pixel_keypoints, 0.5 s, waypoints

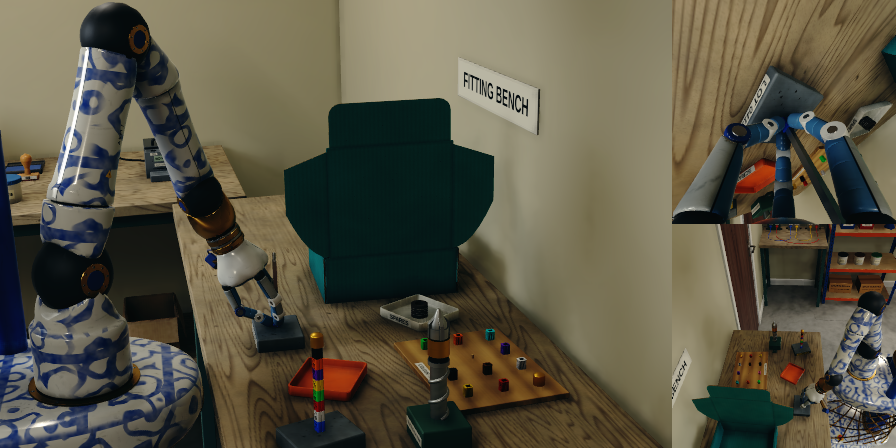R -110 159 1731, 45 83 34, 87 -49 3, 8, tips 0 -8 146, 12 6 147, -12 6 148. Base. Camera 1554, -3 -96 -30

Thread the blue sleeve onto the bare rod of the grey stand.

R402552500427644500445630500t500499500i505503500m495503500 B500500500
